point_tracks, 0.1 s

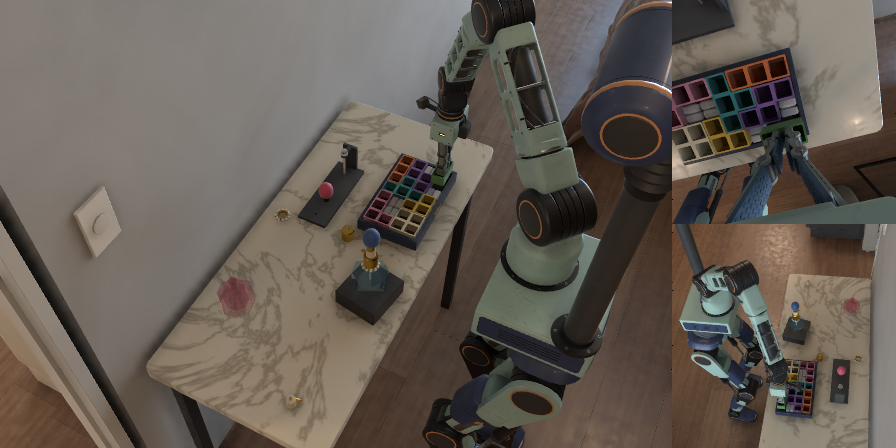R 273 -146 1819, 2 64 77, 46 -69 56, 6. Base. Camera 1395, -2 -64 -77
0: (446.8, 131.0, 1.727)
1: (440.1, 169.0, 1.812)
2: (444.0, 162.5, 1.826)
base: (0.000, 0.000, 0.000)

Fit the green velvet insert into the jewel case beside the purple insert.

0: (447.0, 131.8, 1.729)
1: (440.4, 169.0, 1.816)
2: (443.5, 164.1, 1.827)
